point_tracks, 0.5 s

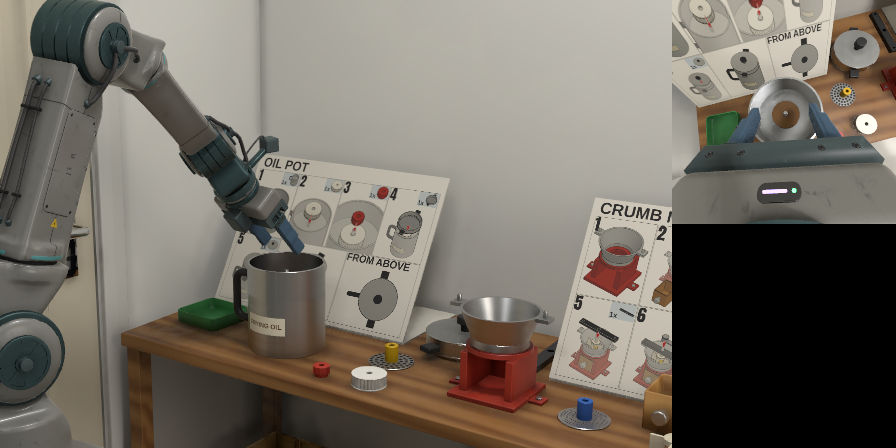R -92 28 1705, 45 64 63, 71 17 -69, 70. Camera 618, 1 -97 -24
0: (241.6, 192.5, 1.630)
1: (260.7, 235.3, 1.736)
2: (297.5, 245.4, 1.674)

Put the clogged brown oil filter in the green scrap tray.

0: (250.6, 218.8, 1.653)
1: (270.8, 260.0, 1.756)
2: (303.6, 269.7, 1.700)
